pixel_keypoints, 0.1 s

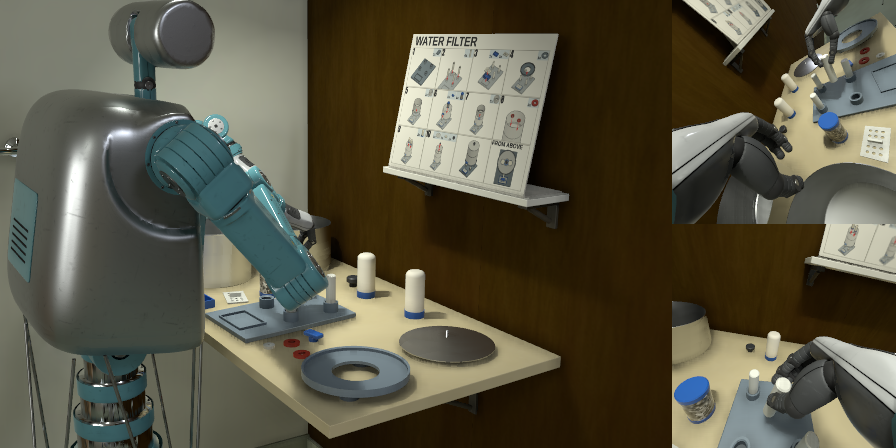R -99 53 1770, -13 74 66, 97 -6 25, 14, tips 16 30 124, 24 56 125, 6 61 126. L -218 -39 2014, -1 97 22, -95 -8 29, 36, tips 15 -21 125, 24 -73 125, 6 -73 126. Base. Camera 618, 1 -97 -23

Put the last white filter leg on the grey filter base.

R446487509435547509444545508t501511497i499495498m500494498 L414406500t500500500i500500500m500500500 B500500500
